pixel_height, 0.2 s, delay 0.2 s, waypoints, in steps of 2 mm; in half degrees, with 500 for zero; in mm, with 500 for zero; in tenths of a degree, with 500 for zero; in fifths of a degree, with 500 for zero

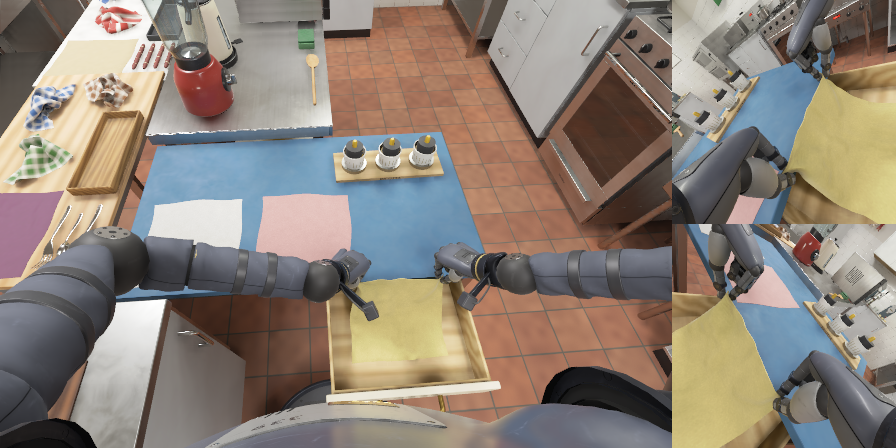R 256 726 304, 0 100 0, -57 0 82, 0, tips 15 38 125, 17 52 126, 6 45 63, -10 43 56, -22 42 51. L 45 725 286, 0 100 0, -60 0 -80, 0, tips 16 -39 125, 17 -52 126, 6 -45 63, -10 -43 56, -22 -41 51. Base. Head -5 58. Camera 1610, 0 85 53, 100 0 0

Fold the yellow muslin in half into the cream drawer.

R438267444500500500501t501514496i502490497m500500500r500500500l500500500 L353274444500500500501t500488496i502512495m500500500r500500500l500500500 B499500500 E502498
